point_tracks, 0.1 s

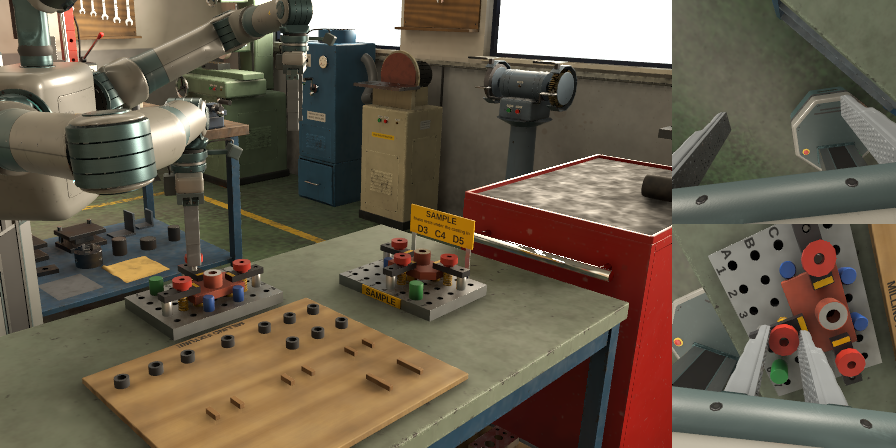R -268 59 1275, -1 95 31, 22 30 -93, 33. L -99 -252 1654, -1 95 31, -2 31 -95, 128. Base. Camera 540, 1 -95 -31
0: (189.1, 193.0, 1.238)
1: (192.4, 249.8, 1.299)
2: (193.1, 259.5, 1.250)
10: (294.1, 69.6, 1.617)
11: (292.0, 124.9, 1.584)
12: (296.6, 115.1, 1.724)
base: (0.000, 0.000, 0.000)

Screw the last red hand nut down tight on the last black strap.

0: (189.4, 196.5, 1.240)
1: (193.0, 253.9, 1.297)
2: (192.9, 262.0, 1.257)
10: (294.0, 69.5, 1.617)
11: (292.0, 124.9, 1.583)
12: (296.5, 115.1, 1.724)
